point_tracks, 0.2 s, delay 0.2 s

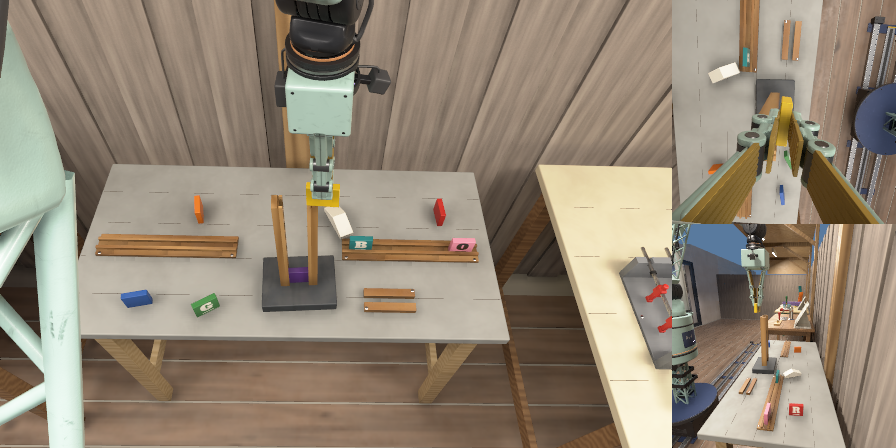R -22 -67 778, -2 57 82, -6 82 -57, 13. Base. Camera 1017, 4 -57 -82
0: (321.8, 128.1, 0.679)
1: (322.5, 174.4, 0.787)
2: (321.0, 189.7, 0.768)
base: (0.000, 0.000, 0.000)

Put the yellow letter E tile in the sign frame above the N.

0: (291.4, 120.8, 0.698)
1: (294.0, 169.6, 0.802)
2: (294.1, 178.9, 0.791)
